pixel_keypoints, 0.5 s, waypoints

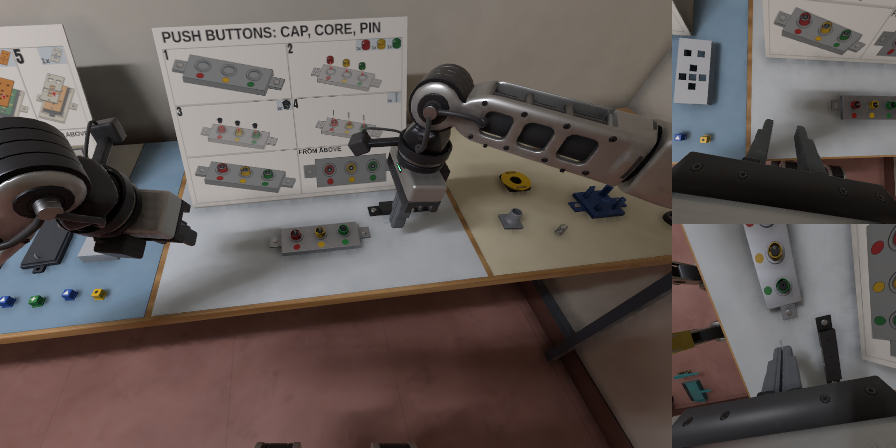R 102 -9 518, -10 66 75, -11 -75 65, 1. L -226 17 438, 3 28 96, 100 6 -5, 31. Base. Head 0 50. Camera 446, 0 -64 -77

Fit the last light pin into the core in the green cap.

R565390474511482419509471415 L278475500 B500500500
